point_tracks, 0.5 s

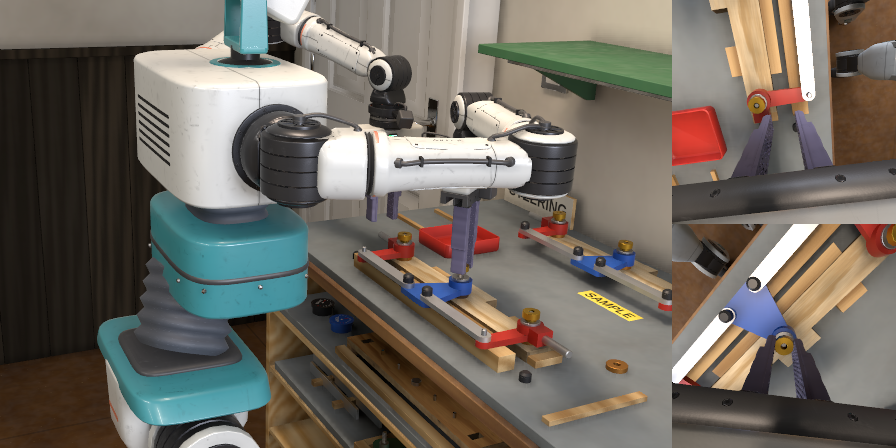R 213 66 1493, -3 95 32, 47 -27 84, 24. L 85 -21 1646, -4 95 31, -90 11 -43, 32. Base. Camera 623, 3 -95 -32
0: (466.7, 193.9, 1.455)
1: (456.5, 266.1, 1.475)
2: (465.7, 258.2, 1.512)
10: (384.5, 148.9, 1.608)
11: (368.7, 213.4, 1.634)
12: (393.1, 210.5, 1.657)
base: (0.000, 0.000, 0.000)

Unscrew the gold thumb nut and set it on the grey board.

0: (466.0, 193.2, 1.456)
1: (462.7, 263.5, 1.484)
2: (458.5, 259.3, 1.503)
10: (384.5, 148.9, 1.608)
11: (368.7, 213.3, 1.634)
12: (393.1, 210.4, 1.657)
